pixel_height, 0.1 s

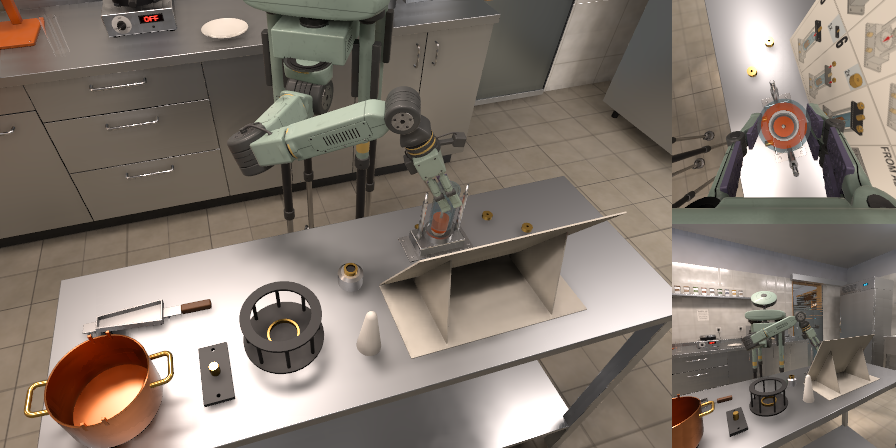R 250 713 790, 49 87 1, 2 0 -100, 55. Base. Camera 886, 0 72 70, 100 0 0

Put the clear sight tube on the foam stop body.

R446192170500500500491 B500500500
